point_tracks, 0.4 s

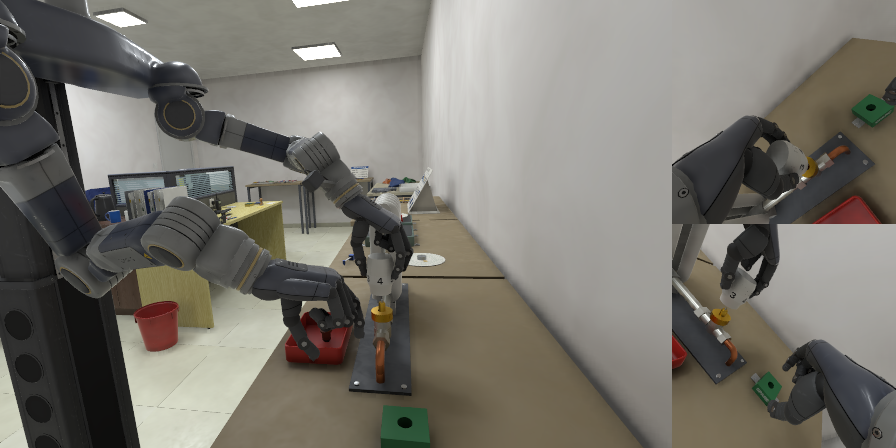R -1 154 471, 37 91 17, 92 -39 8, 32, tips 15 14 124, 15 79 125, 6 44 74, -10 40 66, -21 39 59. L 80 82 635, 5 98 19, -96 0 29, 39, tips 15 -19 124, 24 -74 126, 5 -73 125, -10 -43 56, -22 -42 51. Base. Camera 375, -6 -98 -19
0: (299.6, 257.7, 0.452)
1: (316.4, 346.1, 0.469)
2: (352.3, 329.9, 0.473)
3: (0.015, 0.014, 0.124)
4: (0.015, 0.079, 0.125)
5: (0.006, 0.044, 0.074)
6: (-0.010, 0.040, 0.066)
7: (-0.021, 0.039, 0.059)
10: (377.0, 202.7, 0.612)
11: (363.0, 267.9, 0.644)
12: (395.6, 269.3, 0.626)
13: (0.015, -0.019, 0.124)
14: (0.024, -0.074, 0.126)
15: (0.005, -0.073, 0.125)
16: (-0.010, -0.043, 0.056)
17: (-0.022, -0.042, 0.051)
base: (0.000, 0.000, 0.000)

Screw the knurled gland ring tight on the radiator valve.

0: (299.3, 257.5, 0.452)
1: (316.1, 345.9, 0.470)
2: (351.9, 329.7, 0.474)
10: (376.7, 203.9, 0.614)
11: (367.1, 269.2, 0.643)
12: (391.5, 270.1, 0.630)
13: (0.019, -0.061, 0.108)
14: (0.021, -0.051, 0.119)
15: (0.005, -0.054, 0.118)
16: (-0.011, -0.042, 0.056)
17: (-0.021, -0.041, 0.052)
